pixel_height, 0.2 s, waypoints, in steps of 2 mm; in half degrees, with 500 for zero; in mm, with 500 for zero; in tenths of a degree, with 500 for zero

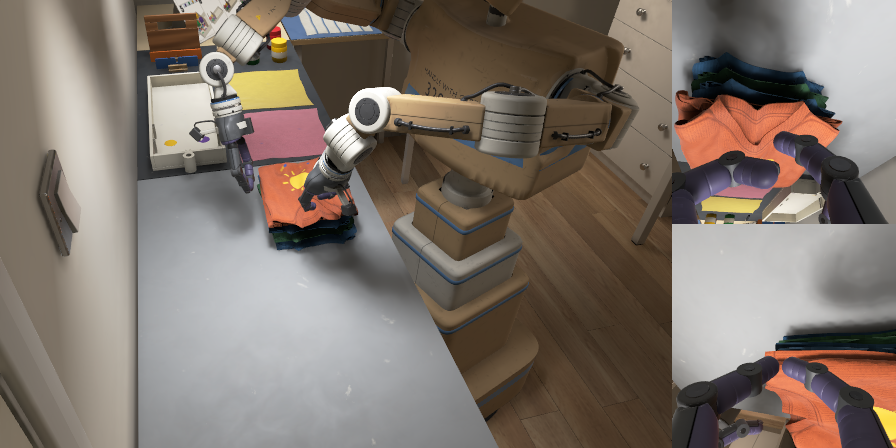R -157 693 935, 25 89 -38, 12 36 93, 2, tips 0 -12 144, 0 6 145. L -22 694 877, -26 88 39, -83 0 -56, 0, tips 0 0 146, 0 -11 108. Base. Camera 1584, 2 65 76, 100 -4 0

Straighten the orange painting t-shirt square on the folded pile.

R245189442495487500498t500512494i500483490 L309202445500496500501t500500501i500500500
